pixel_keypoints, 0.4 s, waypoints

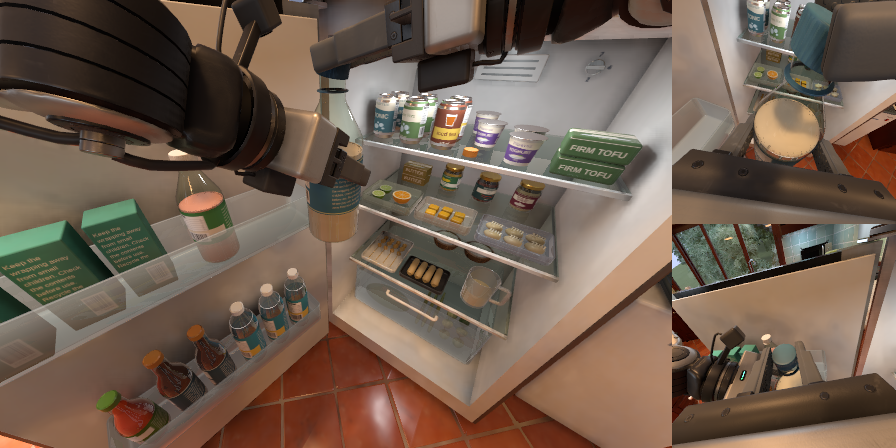R 1 -159 215, -82 -11 56, 53 -50 68, 31. L -2 -71 287, 51 2 86, 80 36 -48, 69. Camera 202, 0 -81 -59

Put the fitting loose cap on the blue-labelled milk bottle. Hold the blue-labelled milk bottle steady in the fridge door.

R644131467488260542509259498 L421362493523426508475405485
